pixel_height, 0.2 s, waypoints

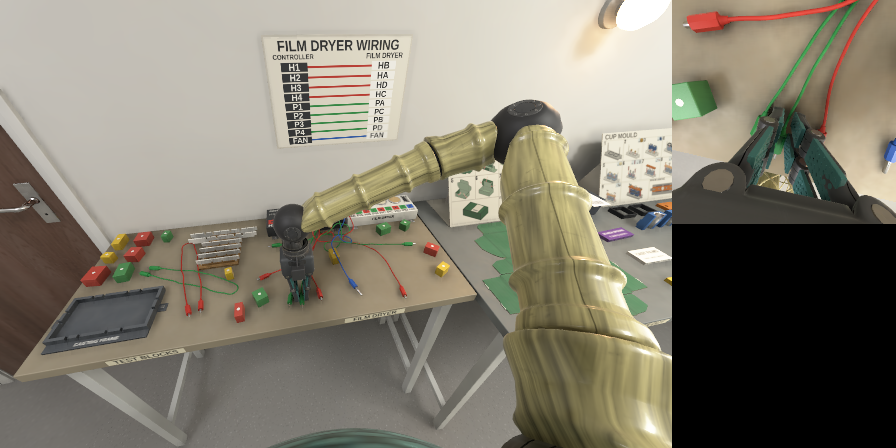R -98 582 446, 0 100 -3, 98 1 18, 13. Base. Head -17 38. Camera 609, 0 62 79, 100 0 0

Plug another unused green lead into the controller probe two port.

R299281061501499500487 B500500500
